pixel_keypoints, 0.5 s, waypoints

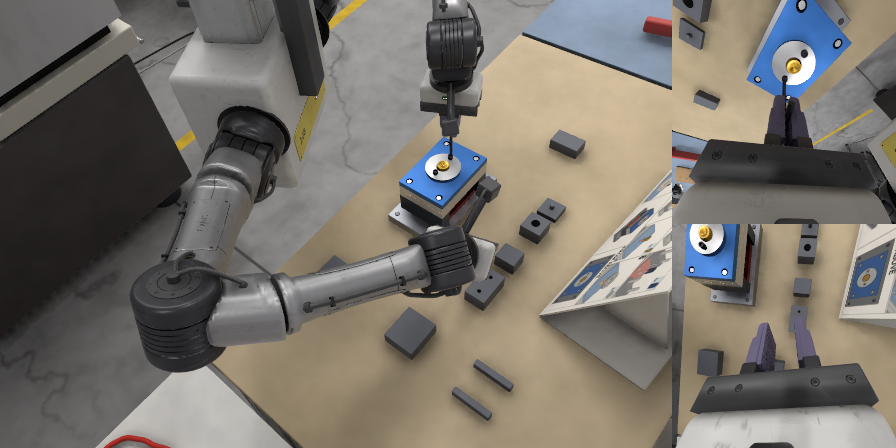R 206 37 923, 41 -5 91, 88 29 -38, 26. L 203 -175 1058, 15 59 80, -94 -16 30, 4. Base. Camera 967, -15 -59 -80

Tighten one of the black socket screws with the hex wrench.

R613545500617527500646541500 L612259485609338487617344486 B500500500
